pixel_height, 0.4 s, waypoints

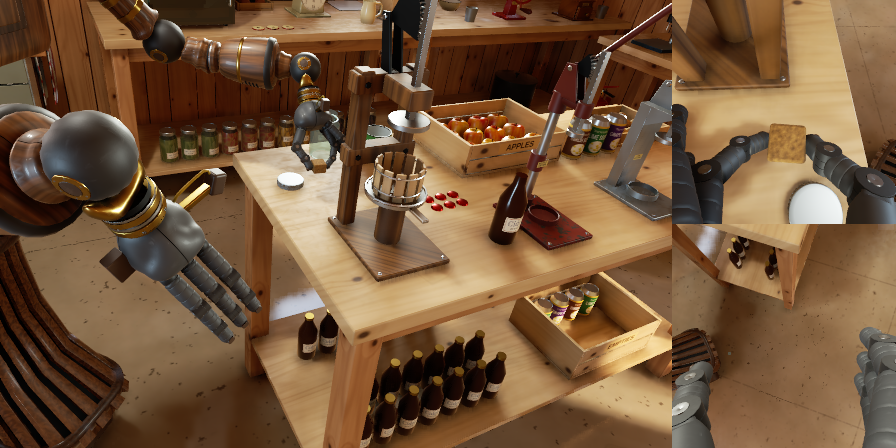R -125 438 483, 27 90 34, 77 1 -64, 126, tips 0 -75 145, 23 74 147, 0 74 147, -23 74 147. L 19 599 1127, 22 76 -61, -94 0 -34, 27, tips 0 25 145, 23 -87 141, 0 -19 147, -23 -88 140. Camera 694, 6 56 82, 100 -10 0

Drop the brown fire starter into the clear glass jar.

R196286255 L315128155499449499485t500489497i500503501m500517494r500501500
